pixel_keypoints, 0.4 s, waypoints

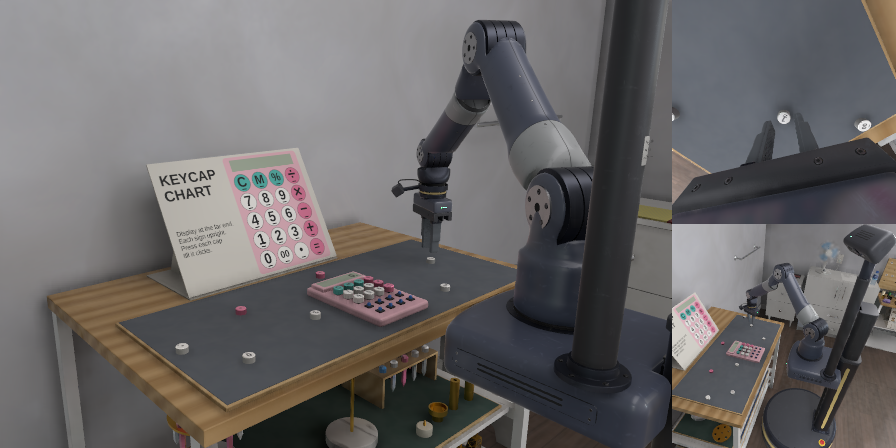R 228 51 1437, -1 97 26, -33 -25 91, 30. Base. Camera 474, 1 -97 -26

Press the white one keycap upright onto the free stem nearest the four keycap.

R595475506
